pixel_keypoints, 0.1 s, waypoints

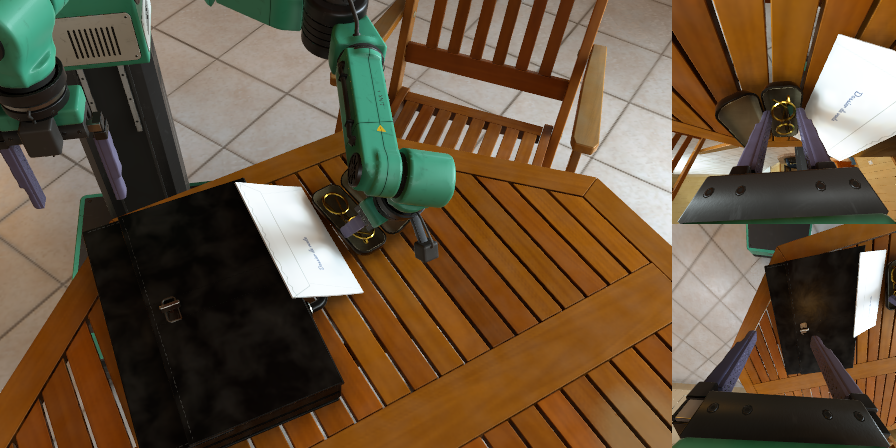R -296 -37 769, 0 62 78, 99 -12 10, 80. L 36 -1 1018, -30 24 92, -80 47 -38, 36. Camera 1556, 0 -63 -78

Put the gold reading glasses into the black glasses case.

R209334500199459500288444500 L553466500511508501537487499
